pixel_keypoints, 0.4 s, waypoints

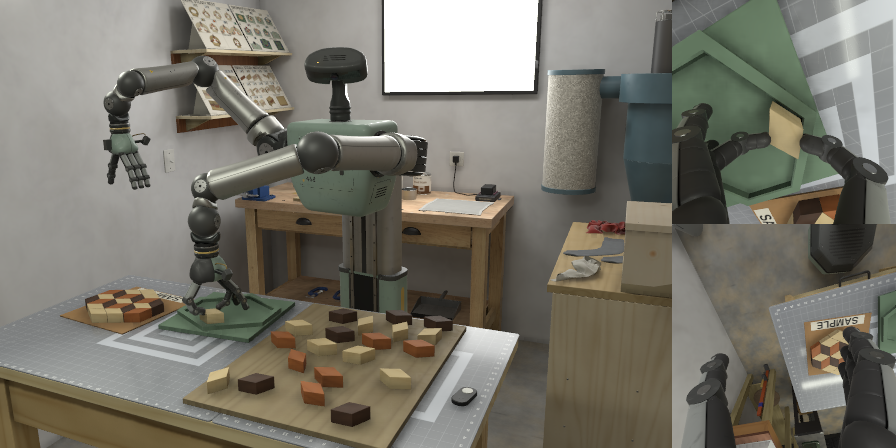R -641 -130 1867, 3 97 23, 81 12 -57, 126, tips 0 -75 145, 23 74 147, 0 74 147, -23 74 147. L -310 219 1526, 3 97 23, -78 17 -61, 29, tips 0 26 129, 23 -84 142, 0 -21 130, -23 -84 142. Base. Camera 1570, -2 -97 -23

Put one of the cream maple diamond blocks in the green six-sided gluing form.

R286376500276432500305438500 L372567501369637504381633498t500497499i500500500m500504499r500500500 B500500500
